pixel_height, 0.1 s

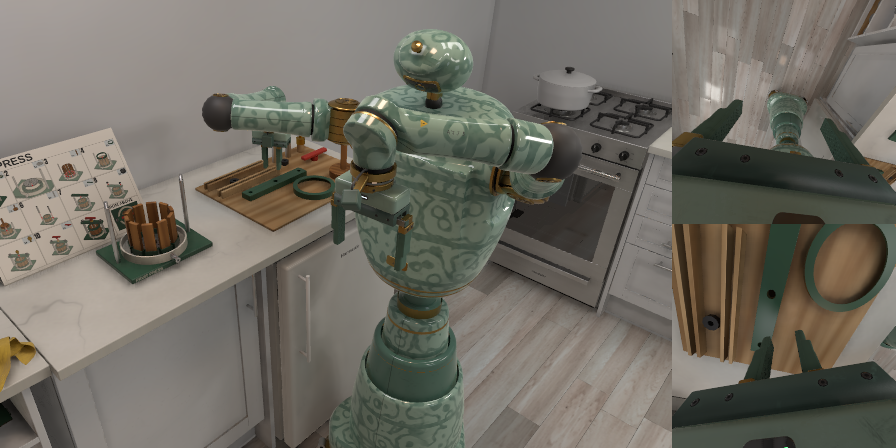R -187 779 1631, -1 100 0, 97 1 -23, 32. L 63 515 770, 0 100 0, -79 0 61, 110. Base. Camera 894, 1 52 85, 100 -2 0

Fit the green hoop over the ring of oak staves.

R289163110500483499500 L368248379500500500500 B500500500
